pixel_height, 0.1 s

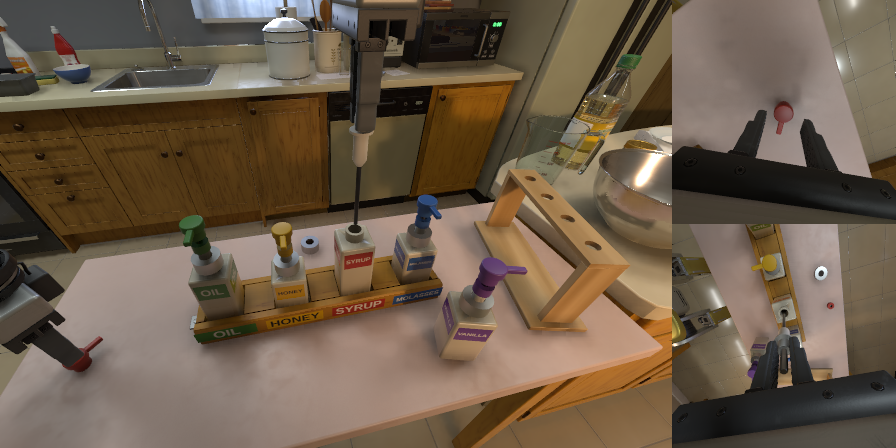R 29 104 307, 0 100 0, -18 0 98, 15. L -373 367 182, 0 100 0, -89 0 46, 44. Base. Camera 424, 0 64 77, 100 0 0

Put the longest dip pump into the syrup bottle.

R360136295500500500496 L058345056 B500500500
